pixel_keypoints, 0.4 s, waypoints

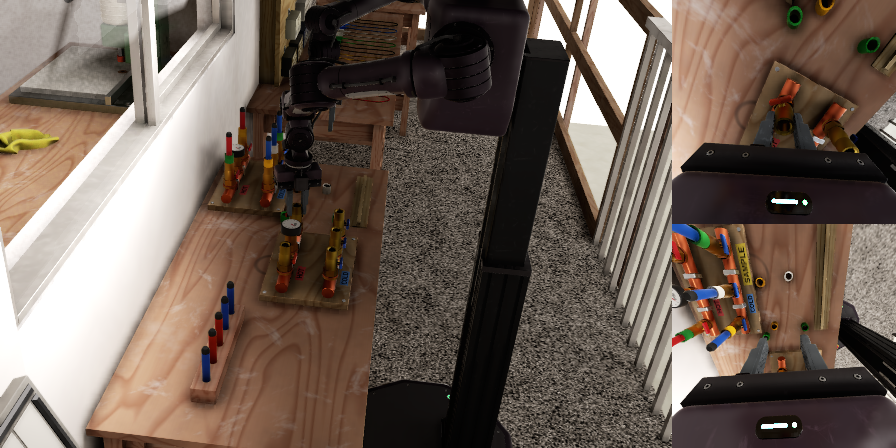R -43 -266 2079, -6 86 51, 99 10 -5, 46. L -100 -37 1956, -6 86 51, 96 -9 27, 25. Base. Camera 1097, 6 -86 -51

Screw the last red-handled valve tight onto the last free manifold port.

R486289500471350500495354500 L461414501462480495457475506 B500500500
